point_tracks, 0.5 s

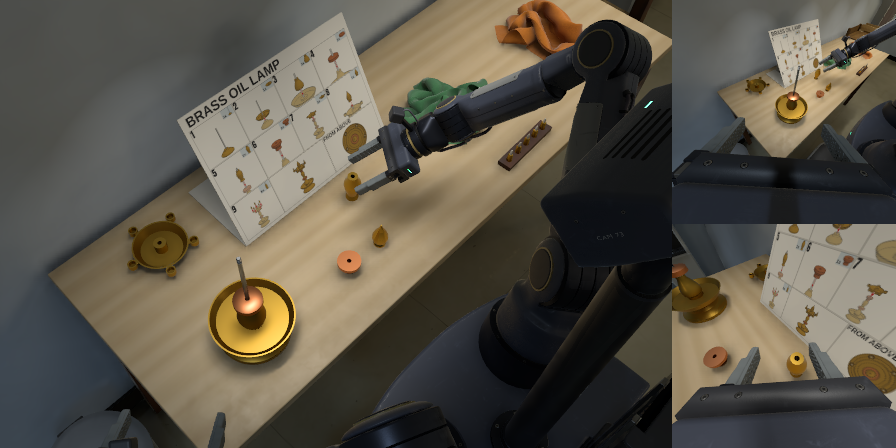R 45 -102 1380, -81 42 41, -16 -83 54, 70. L -207 251 867, 3 -41 91, 100 3 -2, 110. Base. Camera 1199, 0 -55 -84
0: (408.4, 144.1, 1.330)
1: (361.6, 190.1, 1.355)
2: (353.7, 155.1, 1.404)
10: (144.4, 495.2, 0.757)
11: (222.5, 423.7, 0.865)
12: (119.9, 420.4, 0.868)
base: (0.000, 0.000, 0.000)

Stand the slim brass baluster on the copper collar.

0: (414.5, 146.9, 1.358)
1: (365.3, 188.3, 1.385)
2: (361.1, 153.7, 1.434)
10: (144.5, 495.1, 0.757)
11: (222.5, 423.7, 0.865)
12: (119.8, 420.4, 0.868)
